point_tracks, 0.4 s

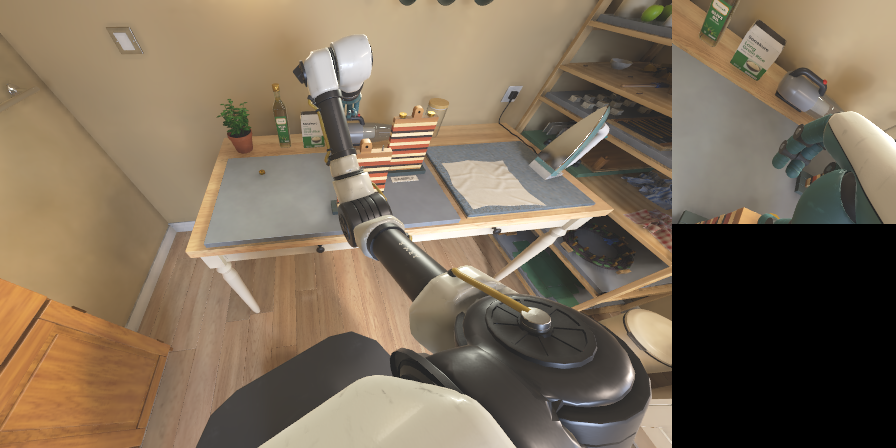R 9 -272 649, -1 63 77, -4 -77 63, 40, tips 14 19 124, 23 75 126, 6 74 125, -10 40 66, -21 39 60. Base. Head -29 49. Camera 666, 1 -63 -77
0: (339.1, 82.9, 0.556)
1: (338.6, 134.6, 0.630)
2: (337.6, 124.0, 0.668)
3: (0.014, 0.019, 0.124)
4: (0.023, 0.075, 0.126)
5: (0.006, 0.074, 0.125)
6: (-0.010, 0.040, 0.066)
7: (-0.021, 0.039, 0.060)
base: (0.000, 0.000, 0.000)
head: (-0.498, 0.850)

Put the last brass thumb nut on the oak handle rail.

0: (338.2, 83.2, 0.560)
1: (337.9, 134.6, 0.634)
2: (337.0, 124.1, 0.672)
3: (0.015, 0.019, 0.124)
7: (-0.022, 0.040, 0.059)
base: (0.065, 0.020, 0.047)
